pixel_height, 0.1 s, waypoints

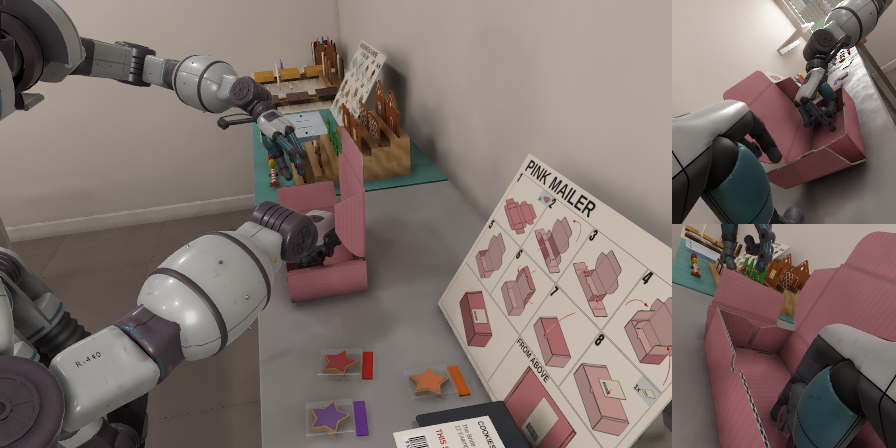R -74 552 933, 7 94 33, 44 -33 84, 0, tips 29 53 100, 27 51 150, 8 54 93. L -137 453 1186, 33 89 -30, -44 43 79, 39, tips 25 -19 143, 22 -102 148, 8 -54 93. Base. Camera 571, -4 45 89, 100 9 0

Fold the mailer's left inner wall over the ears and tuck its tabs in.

R323268001498501500500t500501499i497509503m500500500 L295173116500500500543t498531509i499476506m499500500 B500500500
